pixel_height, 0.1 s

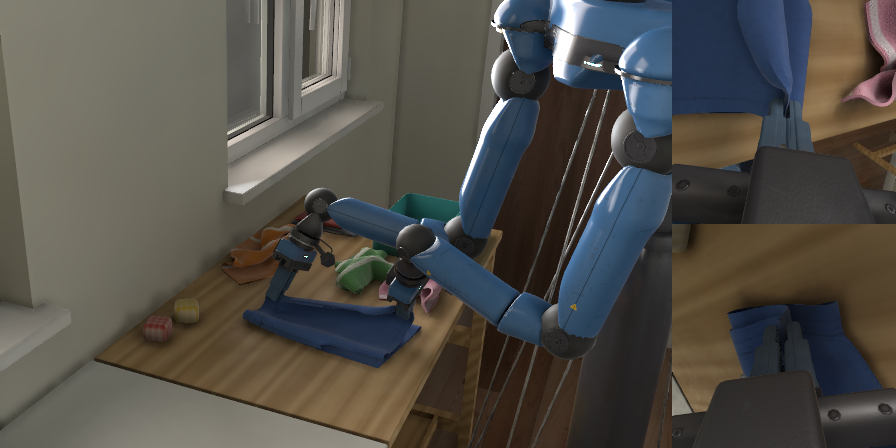R -100 830 1568, -43 87 -24, 47 44 76, 8. L 180 809 1474, 1 89 45, 52 -39 76, 3. Base. Camera 875, 2 39 92, 100 -4 0

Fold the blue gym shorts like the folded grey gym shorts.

R275295037497501501500 L405314052503501499497 B500500500
